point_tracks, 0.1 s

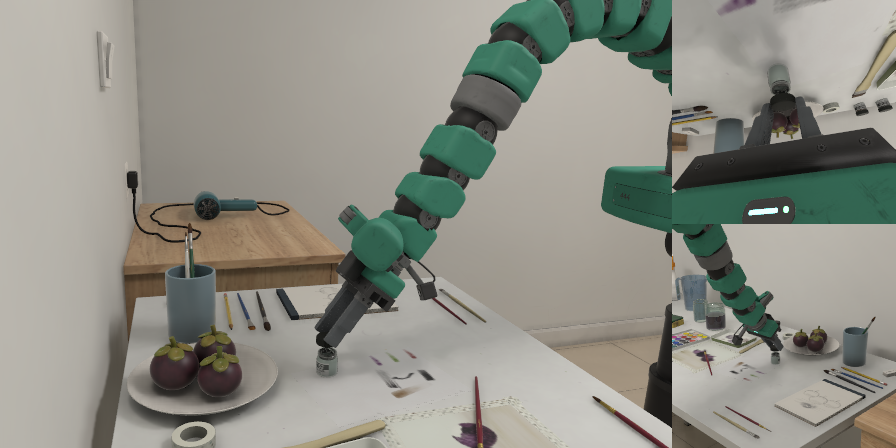R -10 155 776, -60 80 -5, 35 21 -91, 32. Camera 385, 3 -98 -22
0: (378.2, 263.7, 0.781)
1: (322.4, 323.3, 0.800)
2: (334.6, 337.7, 0.752)

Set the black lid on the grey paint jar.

0: (378.6, 267.3, 0.784)
1: (324.0, 327.9, 0.798)
2: (333.9, 339.6, 0.759)
